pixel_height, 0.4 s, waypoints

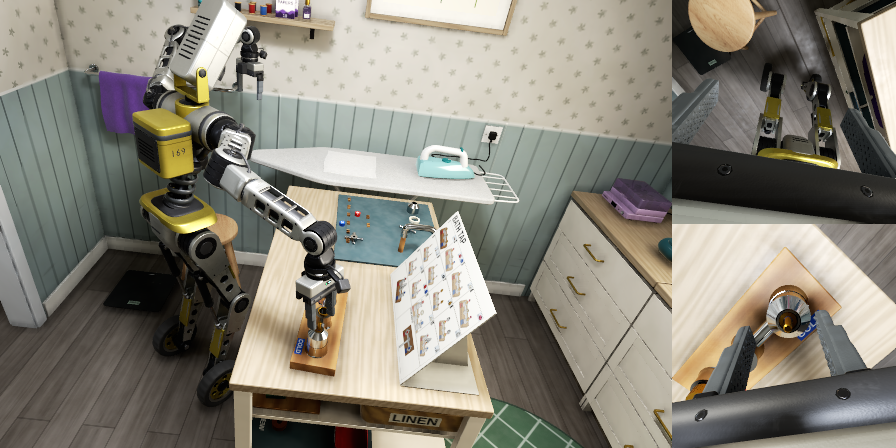R 46 713 721, 12 99 -10, -65 0 -76, 54. L -286 494 1689, 0 100 0, 74 0 -67, 110. Base. Camera 852, 6 53 84, 99 -11 0

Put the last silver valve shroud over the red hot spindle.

R340290170497492496500 L249092358 B500500500
